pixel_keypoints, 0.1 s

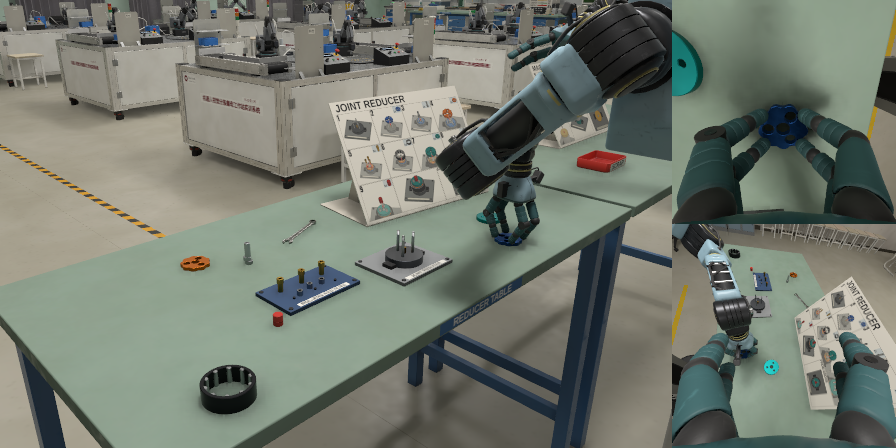R 443 -340 1330, -75 65 -7, -50 -50 70, 112, tips 19 -66 131, 19 66 131, -19 66 131, -19 -66 131. L 377 19 1309, 0 93 37, 60 29 -74, 30, tips 19 22 130, 19 -24 131, -19 -23 131, -19 21 130. Base. Camera 525, -1 -93 -37

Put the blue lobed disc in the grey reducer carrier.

R737218500r500500500 L678416490679499496665492488t499487496i500523492m500523492r500479492 B500500500
